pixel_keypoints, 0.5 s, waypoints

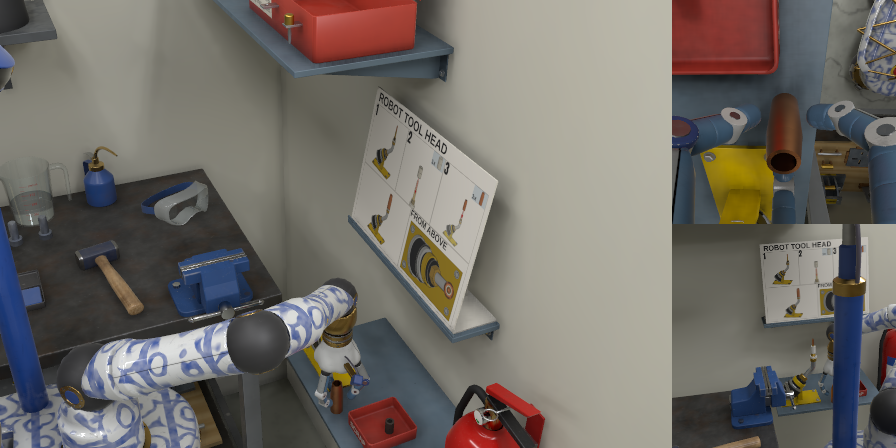R 2 348 1626, -1 83 55, -100 -6 7, 40, tips 0 -28 146, 24 14 146, -24 13 146. Camera 1212, 1 -84 -54

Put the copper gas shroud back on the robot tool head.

R500686502512752501488749501t500506501i495497501m505497501
